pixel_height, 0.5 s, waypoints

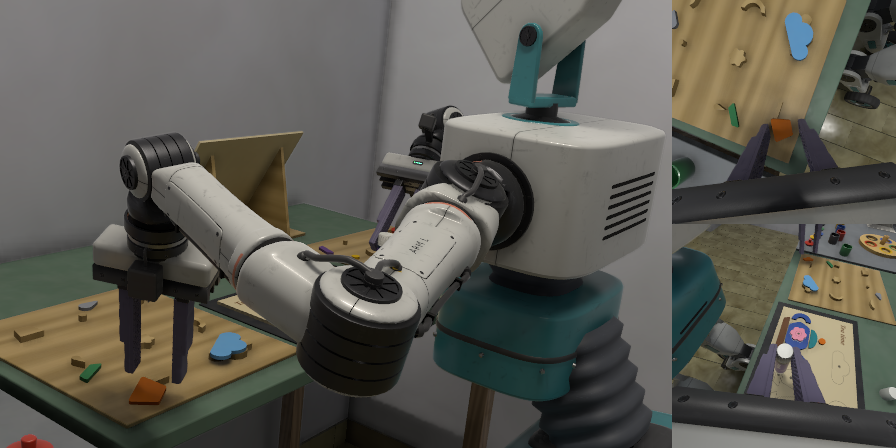R 113 358 1284, -36 69 -63, -87 0 49, 23. L -172 419 891, -3 96 27, 99 7 -15, 46. Camera 469, 2 25 97, 100 -9 0

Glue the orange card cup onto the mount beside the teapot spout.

R384243111500500500477 L149372043500496500500
